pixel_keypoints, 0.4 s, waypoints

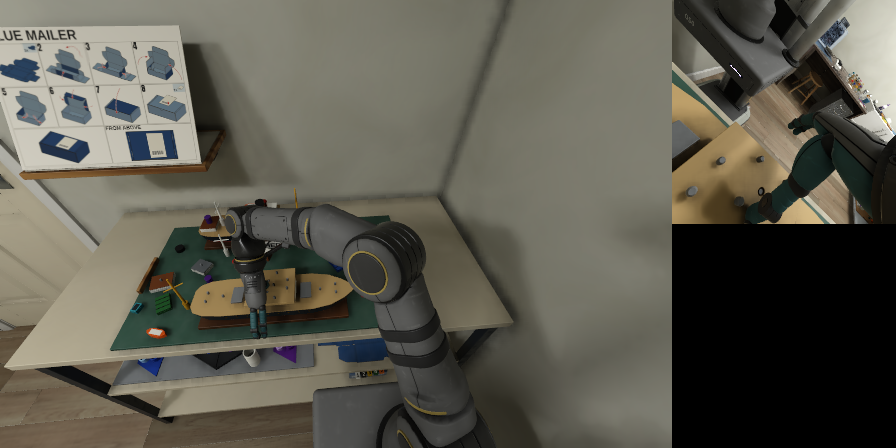R -164 198 592, -2 66 75, 9 75 -66, 81, tips 13 -21 97, 17 98 99, 3 98 100. Base. Head -5 44. Camera 645, 0 -73 -69

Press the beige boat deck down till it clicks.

R415579470428589476425653473t503505503i500501499m500500500 B500500500
